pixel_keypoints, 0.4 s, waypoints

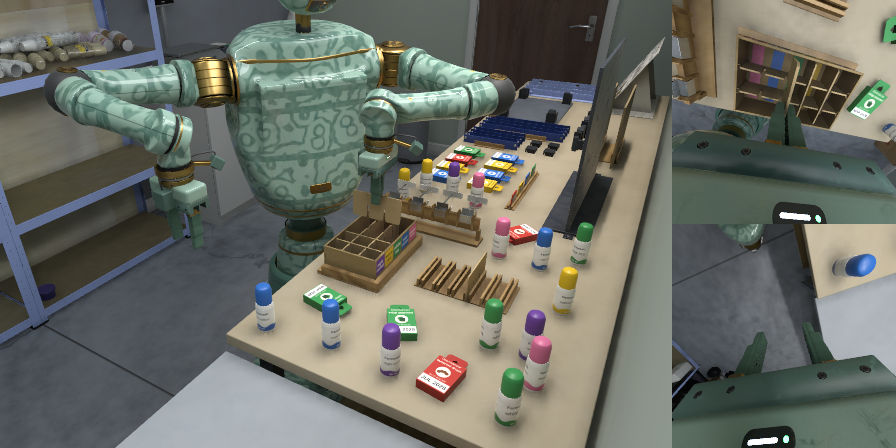R -289 25 1035, 3 88 48, 79 28 -54, 51. L 96 -60 1246, 0 89 46, -50 40 -77, 2. Base. Camera 697, -2 -88 -48

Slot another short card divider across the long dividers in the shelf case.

R341434500 L540414513537485517541481512 B500500500
